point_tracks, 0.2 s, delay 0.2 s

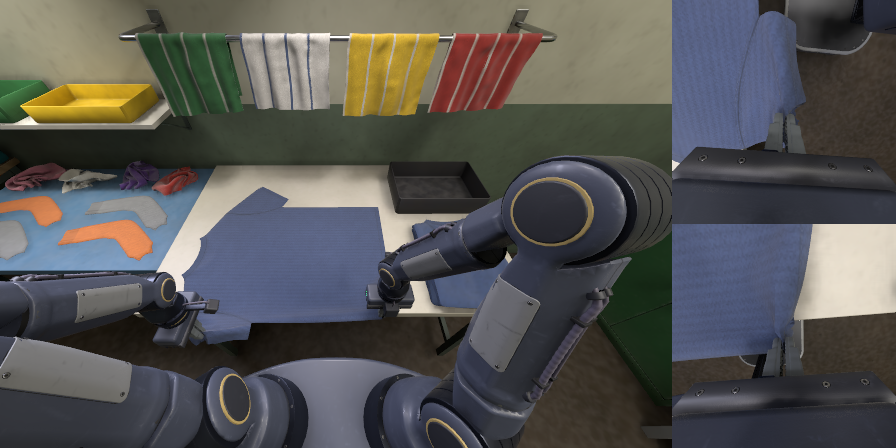R 132 247 657, -1 69 73, 100 0 1, 4. L -350 277 597, -1 68 73, 0 73 -68, 3. Base. Head 0 49. Camera 1509, 0 -66 -75
0: (389.6, 290.6, 0.570)
1: (377.9, 311.1, 0.657)
2: (386.3, 311.1, 0.658)
10: (174.2, 313.3, 0.509)
11: (195.8, 336.7, 0.589)
12: (199.4, 327.2, 0.605)
base: (0.000, 0.000, 0.000)
head: (-0.001, 0.851)

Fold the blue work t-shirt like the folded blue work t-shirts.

0: (389.3, 280.2, 0.569)
1: (378.4, 304.0, 0.652)
2: (386.0, 304.0, 0.652)
10: (173.2, 292.3, 0.503)
11: (194.5, 320.2, 0.581)
12: (197.9, 312.3, 0.595)
head: (0.001, 0.851)
